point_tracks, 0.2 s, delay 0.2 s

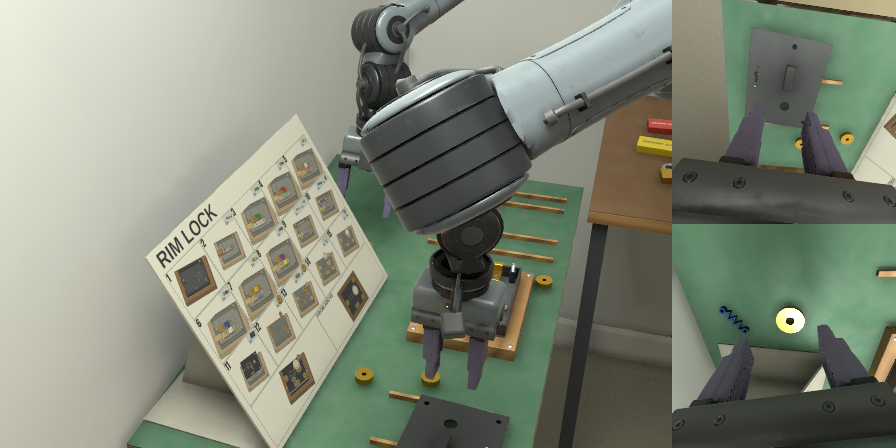R 46 -33 1479, -14 88 46, 98 20 -9, 68. L 138 170 1054, 1 85 52, -93 -19 33, 40. Base. Camera 826, -2 -86 -52
0: (374.6, 135.3, 1.424)
1: (337.0, 197.6, 1.483)
2: (389.3, 208.0, 1.475)
10: (458.9, 284.6, 0.991)
11: (428.3, 362.3, 1.064)
12: (477.9, 374.6, 1.044)
base: (0.000, 0.000, 0.000)

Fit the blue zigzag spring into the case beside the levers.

0: (339.7, 133.7, 1.442)
1: (312.4, 188.9, 1.526)
2: (341.3, 212.4, 1.465)
10: (458.9, 284.6, 0.991)
11: (428.4, 362.3, 1.064)
12: (478.0, 374.5, 1.044)
